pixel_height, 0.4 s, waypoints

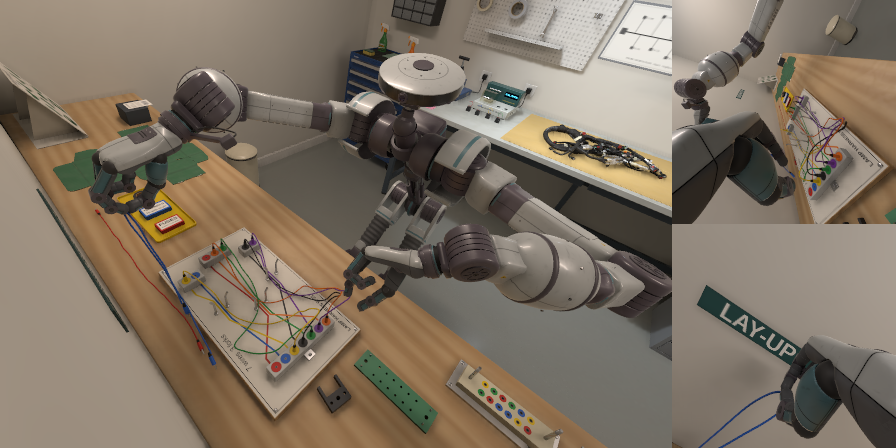R -344 396 423, -29 91 -30, -62 -42 -67, 0, tips 24 50 134, 28 65 135, 9 56 78. L 108 554 382, -49 79 -36, 72 12 -69, 9, tips 21 -37 153, 23 -79 155, 9 -54 93. Base. Camera 777, 7 67 74, 99 -11 0

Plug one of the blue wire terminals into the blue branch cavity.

R097175401500500500500t504522485i504481486m500500500 L356295223499500500499t500500500i500500500m500500500 B499500500
